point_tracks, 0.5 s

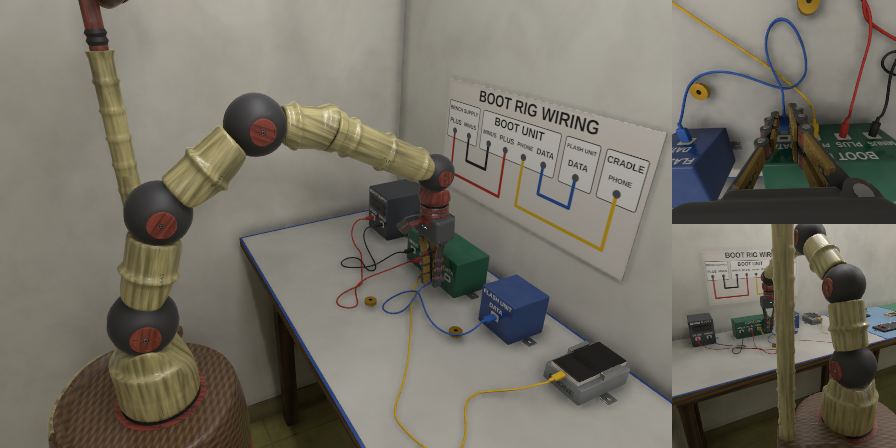R 239 130 1168, 8 87 48, -43 -41 81, 15. Base. Camera 1529, -2 -89 -45
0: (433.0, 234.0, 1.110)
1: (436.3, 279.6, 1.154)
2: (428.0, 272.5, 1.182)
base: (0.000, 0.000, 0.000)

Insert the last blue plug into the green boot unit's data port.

0: (434.8, 233.7, 1.110)
1: (437.2, 278.5, 1.157)
2: (430.5, 272.9, 1.179)
